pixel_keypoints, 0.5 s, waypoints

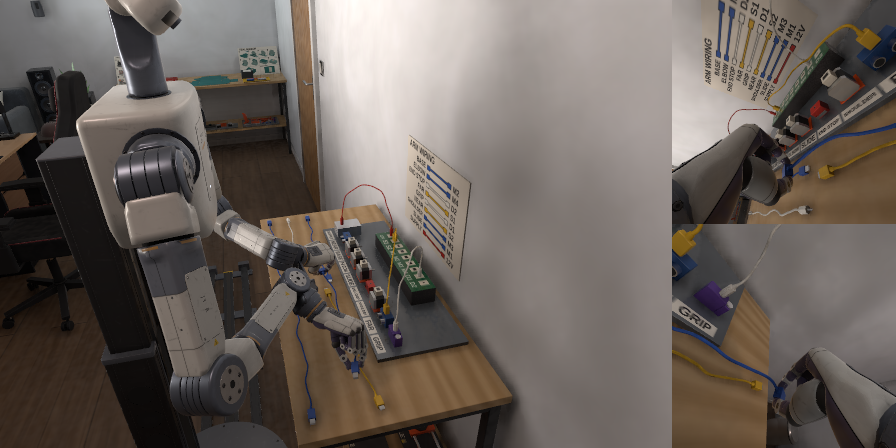R 42 313 1002, 22 98 1, 96 -21 -21, 4, tips 14 33 125, 16 60 126, 7 45 63, -10 43 56, -22 42 51. L -40 140 1323, 1 52 85, -83 48 -28, 4, tips 10 -33 123, 17 -59 125, 6 -45 62, -10 -43 56, -22 -42 51. Base. Camera 850, -4 -88 -48

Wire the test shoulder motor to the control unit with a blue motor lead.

R508609484519679509527679506t502512497i502489496m500500500r500500500l500500500 L483514512489554502492549502t502490498i501510497m500500500r500500500l501501501
